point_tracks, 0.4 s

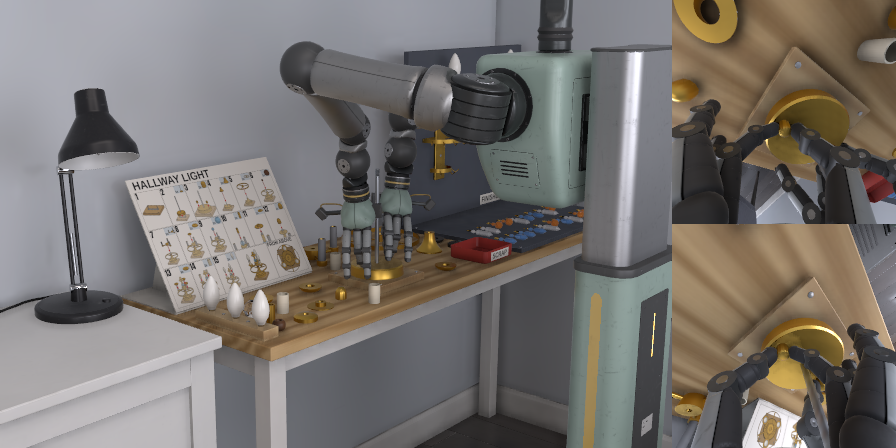R 126 61 2254, -10 99 11, 21 13 -97, 10, tips 0 -16 144, 23 77 145, 0 12 146, -23 78 145. L 62 79 2186, 11 93 35, 20 -37 91, 11, tips 0 16 145, 23 -78 145, 0 -12 145, -23 -78 145. Base. Camera 630, 0 -97 -23
0: (394.2, 198.5, 2.240)
1: (386.9, 248.0, 2.269)
2: (390.2, 250.1, 2.239)
3: (0.000, -0.016, 0.144)
4: (0.023, 0.077, 0.145)
5: (0.000, 0.012, 0.146)
6: (-0.023, 0.078, 0.145)
10: (357.0, 208.5, 2.144)
11: (363.3, 255.0, 2.200)
12: (361.0, 260.4, 2.172)
13: (0.000, 0.016, 0.145)
14: (0.023, -0.078, 0.145)
15: (0.000, -0.012, 0.145)
16: (-0.023, -0.078, 0.145)
base: (0.000, 0.000, 0.000)

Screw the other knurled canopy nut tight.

0: (394.6, 198.3, 2.241)
1: (385.4, 247.6, 2.269)
2: (392.0, 250.0, 2.240)
3: (0.000, -0.017, 0.144)
4: (0.023, 0.078, 0.145)
5: (0.000, 0.013, 0.146)
6: (-0.023, 0.079, 0.145)
10: (357.5, 208.2, 2.144)
11: (362.5, 254.8, 2.201)
12: (363.4, 260.2, 2.171)
13: (0.000, 0.017, 0.145)
15: (0.000, -0.013, 0.145)
16: (-0.023, -0.077, 0.145)
